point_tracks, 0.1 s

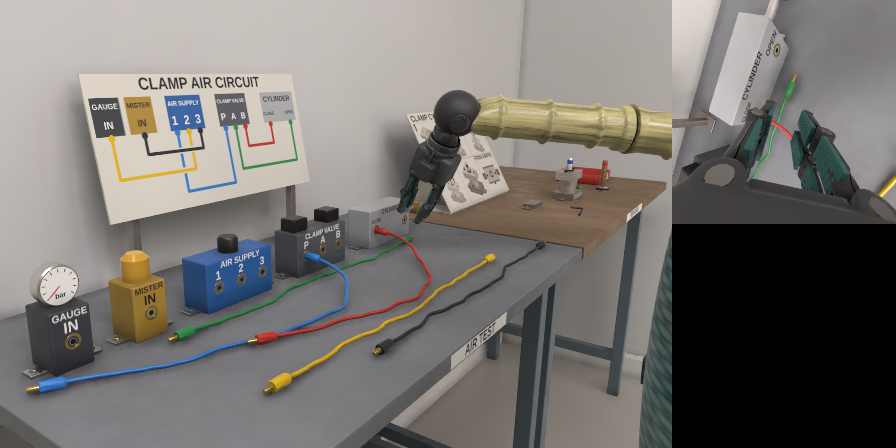R 169 -36 1266, -26 75 61, 77 54 -34, 32. Camera 377, 0 -97 -25
0: (434.9, 160.1, 1.193)
1: (404.7, 199.6, 1.275)
2: (424.5, 212.6, 1.257)

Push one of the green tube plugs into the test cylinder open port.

0: (434.4, 160.4, 1.193)
1: (404.3, 199.8, 1.276)
2: (424.1, 212.7, 1.258)
